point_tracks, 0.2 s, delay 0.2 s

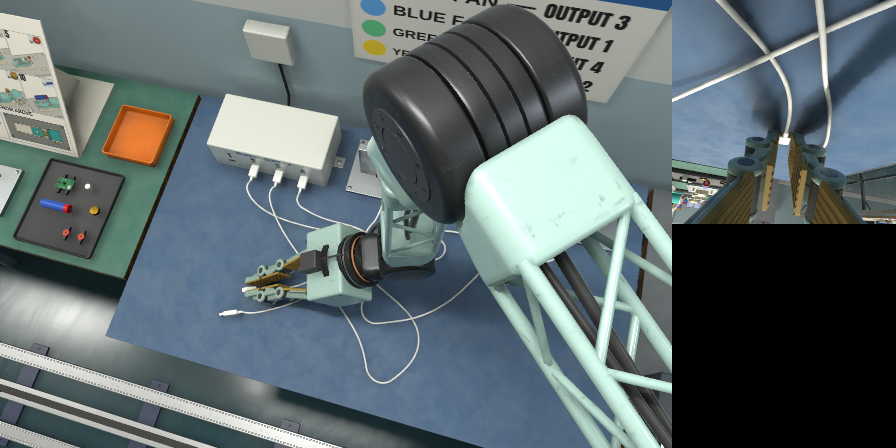R -145 119 1073, -75 24 62, 2 94 -34, 13. Base. Camera 1060, -9 -34 -94
0: (303.2, 274.2, 0.999)
1: (258.3, 277.5, 1.079)
2: (257.8, 294.3, 1.068)
base: (0.000, 0.000, 0.000)

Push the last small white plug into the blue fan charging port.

0: (302.8, 274.9, 0.994)
1: (257.9, 278.4, 1.074)
2: (257.1, 292.2, 1.065)
